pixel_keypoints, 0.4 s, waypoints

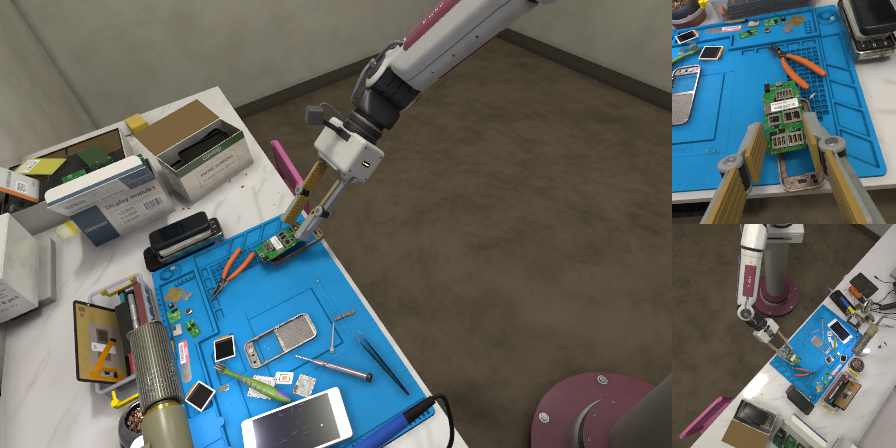R -64 -4 701, -57 79 24, -53 -57 63, 37. Camera 556, -14 -67 -72

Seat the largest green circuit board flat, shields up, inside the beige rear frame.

R508404524477501527462476521
